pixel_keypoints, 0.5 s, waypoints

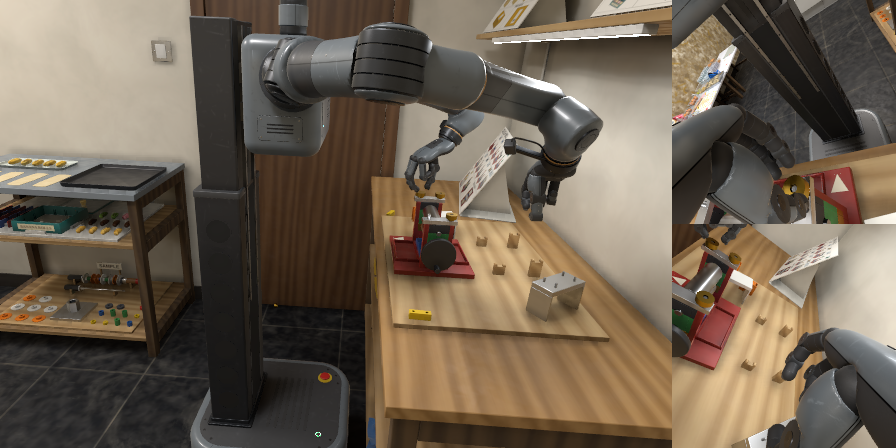R 396 -18 889, -4 93 37, 31 -35 88, 28, tips 18 16 108, 27 77 109, 6 44 75, -13 40 66. L 236 -107 1216, -4 93 37, 93 -10 35, 27, tips 20 -25 123, 26 -69 124, 6 -67 124, -13 -42 57. Base. Camera 1283, 4 -93 -37

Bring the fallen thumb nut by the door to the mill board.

R706399500694490503692481497t500501500i500499501m500500500r500500500 L594359528594420535582425519t497504500i500498500m500495500r500502509 B500500500
